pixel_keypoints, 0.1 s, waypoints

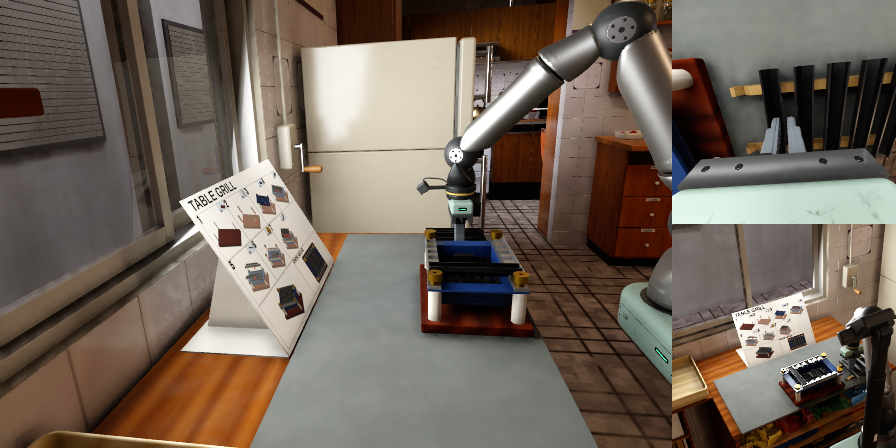R 298 54 1062, 5 96 28, 17 -29 94, 9. Base. Camera 410, -5 -96 -29

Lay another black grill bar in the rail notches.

R622459500622533504620529496 B500500500
